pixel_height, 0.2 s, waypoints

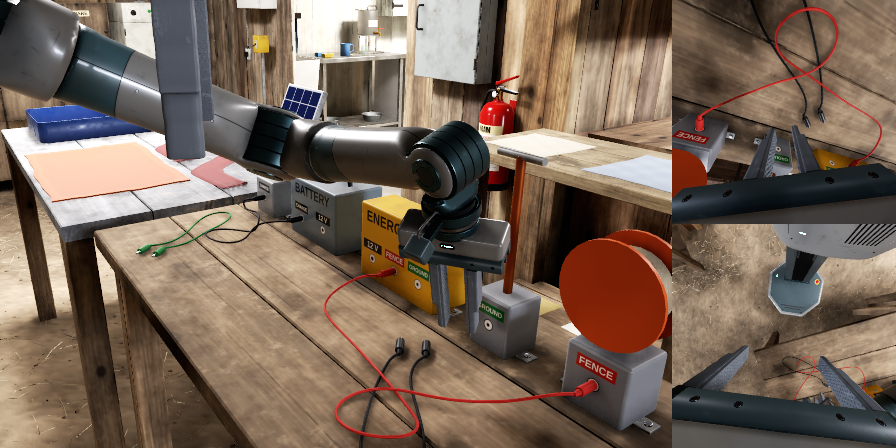R -110 88 466, 0 100 0, -14 0 99, 128. L 167 411 735, 16 94 30, -90 1 44, 28. Base. Camera 505, 0 35 94, 100 0 0

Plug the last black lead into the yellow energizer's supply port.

R192120417500500500500 L417306086500475501500
